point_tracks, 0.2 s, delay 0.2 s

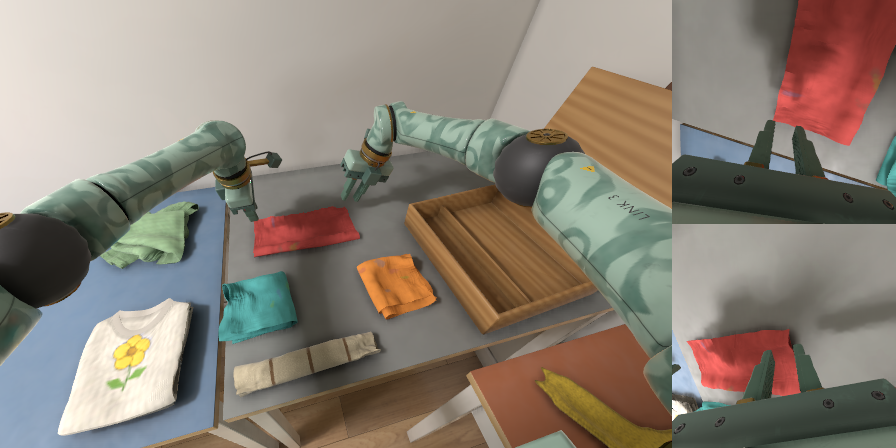R 39 -74 691, -35 63 69, 90 5 42, 26. L -201 -31 643, 1 52 85, 24 83 -51, 24. Base. Head -14 46. Camera 504, 0 -70 -72
0: (370.8, 157.3, 0.608)
1: (342.3, 193.6, 0.681)
2: (357.8, 195.2, 0.700)
10: (235.2, 177.0, 0.540)
11: (252.4, 217.7, 0.632)
12: (251.0, 203.1, 0.654)
base: (0.000, 0.000, 0.000)
head: (-0.251, 0.798)

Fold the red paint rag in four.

0: (368.0, 156.6, 0.596)
1: (342.0, 195.2, 0.671)
2: (359.3, 196.0, 0.689)
10: (221.1, 172.8, 0.501)
11: (242.5, 217.8, 0.591)
12: (240.0, 201.3, 0.615)
head: (-0.248, 0.799)
